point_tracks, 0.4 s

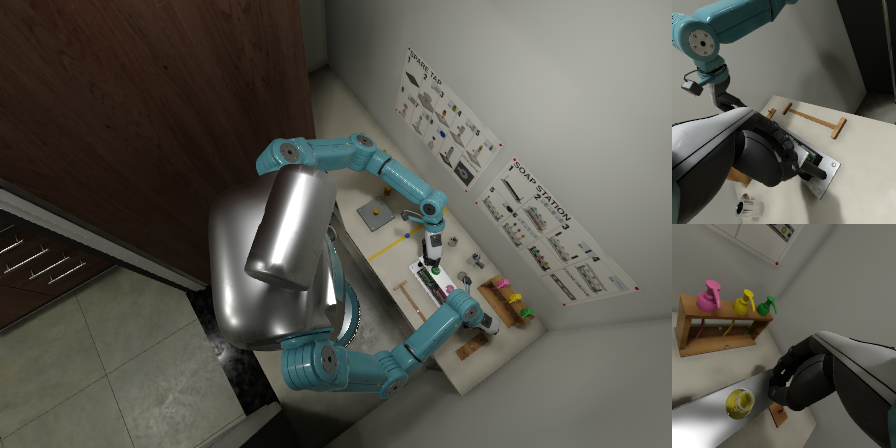R 454 317 1132, 5 35 94, 89 40 -20, 17, tips 15 31 124, 24 62 126, 6 62 125. L 311 109 1212, 3 37 93, -23 -90 37, 16, tips 16 -32 124, 24 -63 125, 6 -63 125. Base. Camera 2169, -2 -34 -94
0: (490.8, 318.8, 1.019)
1: (471.6, 319.8, 1.135)
2: (482.7, 325.1, 1.128)
3: (0.015, 0.031, 0.124)
4: (0.024, 0.062, 0.126)
5: (0.006, 0.062, 0.125)
10: (433.9, 243.9, 1.100)
11: (424.2, 250.0, 1.218)
12: (427.6, 259.9, 1.205)
13: (0.016, -0.032, 0.124)
14: (0.024, -0.063, 0.125)
15: (0.006, -0.063, 0.125)
base: (0.000, 0.000, 0.000)

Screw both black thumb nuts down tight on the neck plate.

0: (491.4, 318.0, 1.020)
1: (475.5, 319.5, 1.135)
2: (478.9, 326.0, 1.128)
3: (0.017, 0.041, 0.121)
4: (0.023, 0.056, 0.124)
5: (0.006, 0.058, 0.124)
10: (435.2, 244.2, 1.100)
11: (427.2, 252.8, 1.215)
12: (424.6, 258.1, 1.207)
13: (0.016, -0.045, 0.120)
14: (0.023, -0.057, 0.123)
15: (0.006, -0.057, 0.123)
